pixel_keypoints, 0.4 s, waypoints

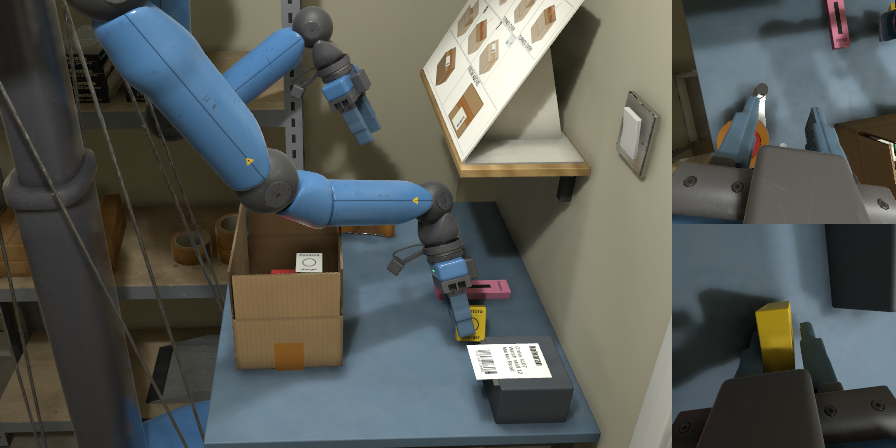R 221 178 1244, 26 96 7, 4 6 -100, 32. L 63 -179 1388, 47 82 33, -31 50 -81, 47. Base. Camera 834, 1 -85 -53

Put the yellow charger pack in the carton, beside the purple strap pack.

R609548495619636516630656484 L502280500 B500500500
